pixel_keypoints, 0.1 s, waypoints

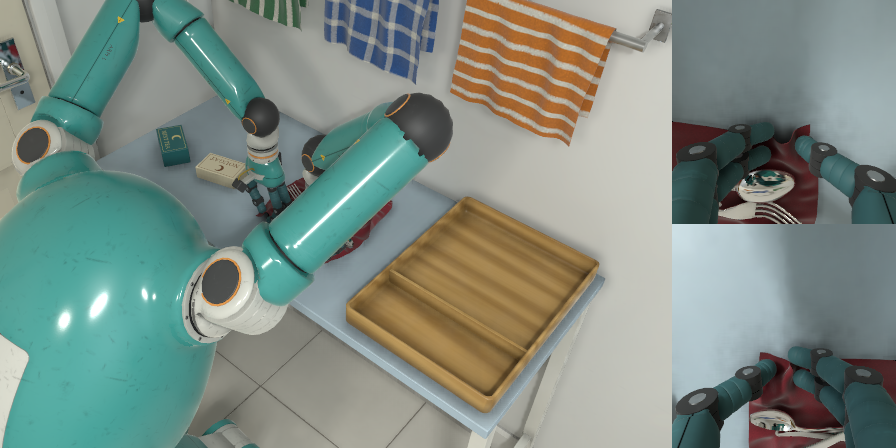R -29 51 1339, -2 72 69, -75 -47 47, 12, tips 0 -15 145, 12 12 146, -12 15 147. L -142 -27 1422, -1 73 68, -75 -45 48, 19, tips 0 18 145, 12 -17 146, -12 -19 146. Base. Camera 966, 1 -73 -68

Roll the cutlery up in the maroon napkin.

R484470502487541504479533500t500507500i500493500m500498499 L429414501427477499437487502t500495501i500507500m500506500 B500500500
